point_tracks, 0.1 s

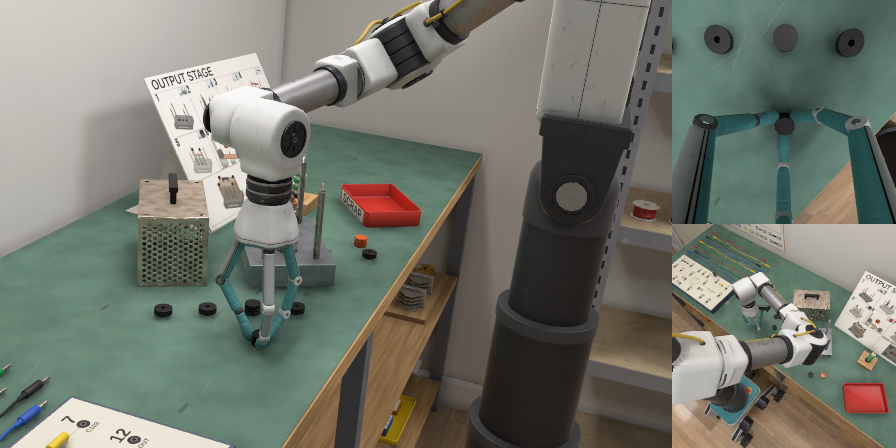R -106 155 1100, -9 93 36, 95 19 -25, 17, tips 0 -13 198, 12 8 199, -15 8 199. Base. Camera 560, 9 -93 -36
0: (263.7, 255.6, 1.057)
1: (246.4, 331.5, 1.105)
2: (271.1, 337.5, 1.096)
3: (0.000, -0.013, 0.198)
4: (0.012, 0.008, 0.199)
5: (-0.015, 0.008, 0.199)
base: (0.000, 0.000, 0.000)

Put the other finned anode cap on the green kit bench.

0: (263.3, 255.5, 1.057)
1: (250.7, 332.7, 1.103)
2: (266.0, 336.3, 1.097)
3: (0.000, -0.010, 0.197)
4: (0.008, 0.006, 0.198)
5: (-0.010, 0.005, 0.198)
